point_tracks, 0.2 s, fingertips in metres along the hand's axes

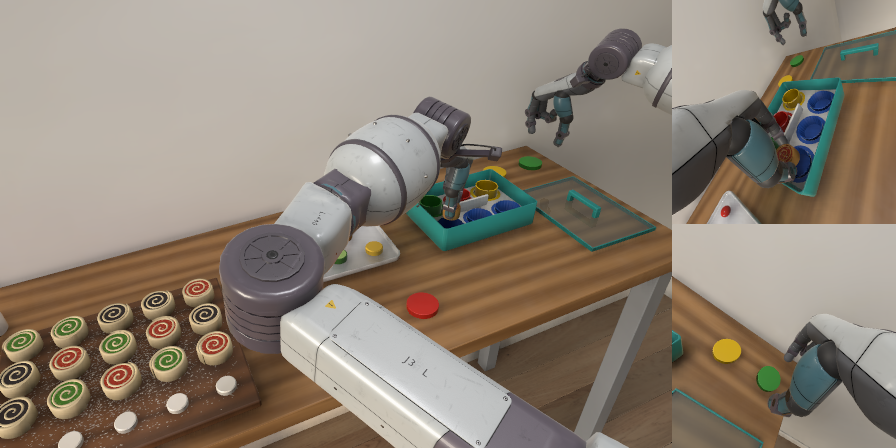R 530 -231 1268, 5 81 58, -47 -49 73, 41, tips 22 15 153, 21 101 155, 9 54 92. L 249 -46 1062, 5 82 58, -37 55 -75, 19, tips 21 -28 153, 23 -81 155, 9 -55 84. Camera 676, -5 -81 -58
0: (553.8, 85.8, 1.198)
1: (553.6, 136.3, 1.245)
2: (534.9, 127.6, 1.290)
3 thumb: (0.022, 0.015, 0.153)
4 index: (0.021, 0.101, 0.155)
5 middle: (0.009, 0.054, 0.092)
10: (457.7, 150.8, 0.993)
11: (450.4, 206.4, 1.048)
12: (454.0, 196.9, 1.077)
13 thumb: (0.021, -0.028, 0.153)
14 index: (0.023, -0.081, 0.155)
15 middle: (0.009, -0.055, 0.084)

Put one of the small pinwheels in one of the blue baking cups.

0: (553.3, 86.0, 1.198)
1: (553.2, 136.5, 1.245)
2: (534.5, 127.7, 1.290)
3 thumb: (0.022, 0.016, 0.153)
4 index: (0.021, 0.100, 0.155)
5 middle: (0.009, 0.054, 0.093)
10: (456.1, 162.4, 1.007)
11: (450.1, 214.8, 1.067)
12: (452.3, 208.8, 1.085)
13 thumb: (0.022, -0.033, 0.152)
14 index: (0.023, -0.075, 0.154)
